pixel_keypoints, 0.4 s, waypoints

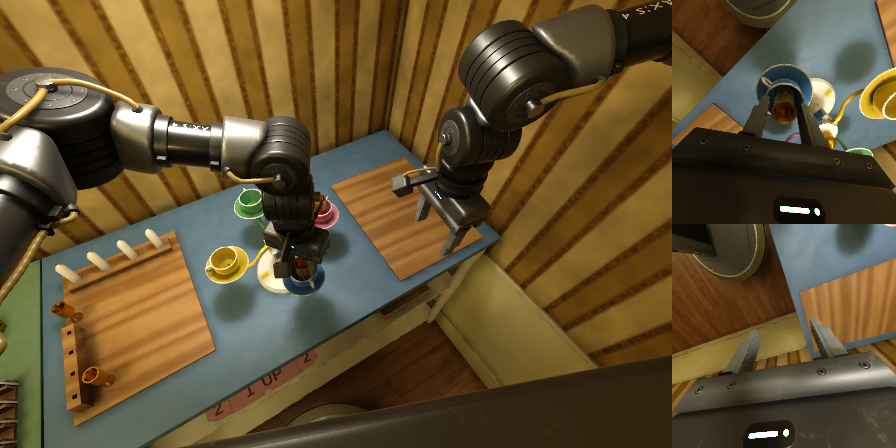R 174 13 553, 0 59 80, -39 -74 55, 70. L -70 83 639, 0 59 80, -93 -30 22, 40. Base. Camera 1532, 0 -60 -80

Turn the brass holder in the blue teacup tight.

R617439498 L459509499460556493469561506 B500500500
